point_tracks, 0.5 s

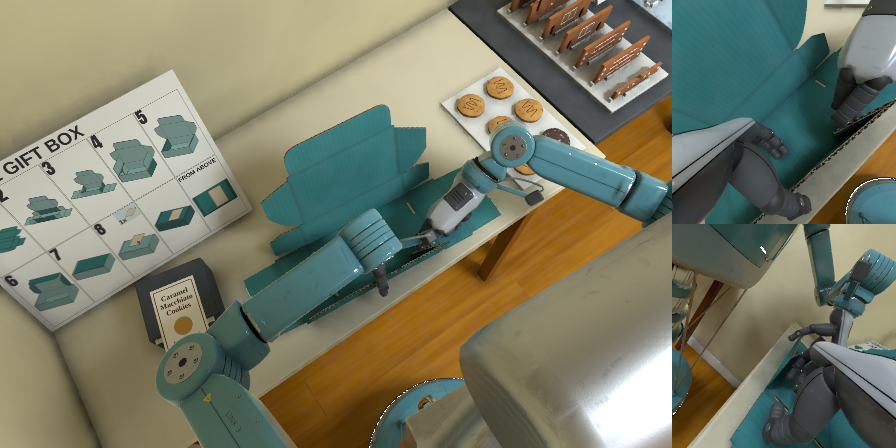R 180 32 950, -15 54 83, -79 43 -42, 22, tips 16 21 107, 17 72 107, 6 44 74. L 62 87 912, 24 67 70, 42 58 -70, 63, tips 15 -6 124, 20 -82 126, 4 -86 125. Base. Camera 900, -6 -41 -91
0: (455.6, 202.7, 0.851)
1: (441.4, 235.3, 0.959)
2: (425.1, 245.5, 0.942)
3: (0.016, 0.021, 0.107)
4: (0.017, 0.072, 0.107)
5: (0.006, 0.044, 0.074)
10: (355.6, 227.1, 0.828)
11: (381.8, 288.5, 0.883)
12: (359.8, 258.0, 0.941)
13: (0.015, -0.006, 0.124)
14: (0.020, -0.082, 0.126)
15: (0.004, -0.086, 0.125)
base: (0.000, 0.000, 0.000)

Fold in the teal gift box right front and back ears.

0: (455.2, 202.0, 0.852)
1: (441.2, 234.7, 0.961)
2: (424.8, 245.0, 0.943)
4: (0.016, 0.072, 0.107)
5: (0.006, 0.044, 0.075)
10: (355.4, 229.5, 0.840)
11: (383.8, 294.3, 0.885)
12: (358.1, 259.2, 0.957)
13: (0.015, -0.007, 0.124)
14: (0.023, -0.103, 0.124)
15: (0.004, -0.096, 0.126)
